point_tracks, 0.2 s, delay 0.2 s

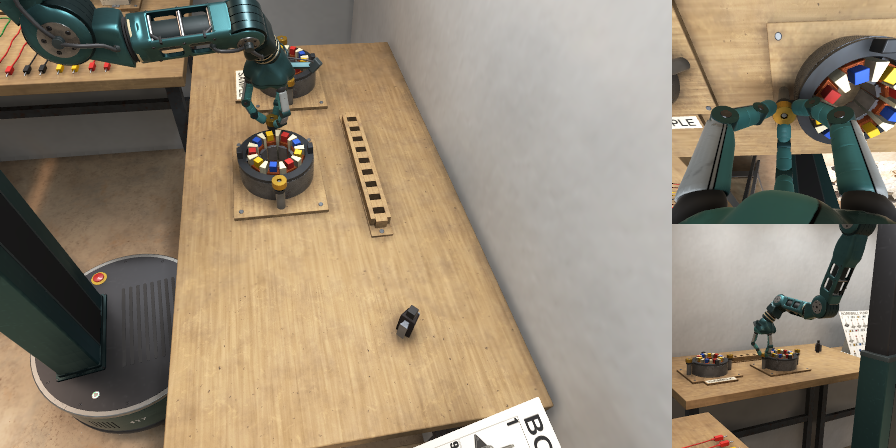R -138 -231 913, -6 63 78, -38 71 -60, 22, tips 0 -19 152, 17 10 152, -17 10 151. Base. Camera 665, 5 -62 -78
0: (267.8, 64.8, 0.820)
1: (275.7, 110.5, 0.926)
2: (266.6, 121.3, 0.901)
3: (0.000, -0.019, 0.152)
4: (0.017, 0.010, 0.152)
5: (-0.017, 0.010, 0.151)
base: (0.000, 0.000, 0.000)

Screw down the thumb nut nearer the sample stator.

0: (267.1, 64.7, 0.819)
1: (280.1, 112.4, 0.921)
2: (262.4, 118.7, 0.904)
3: (0.000, -0.020, 0.152)
4: (0.018, 0.011, 0.152)
5: (-0.018, 0.010, 0.151)
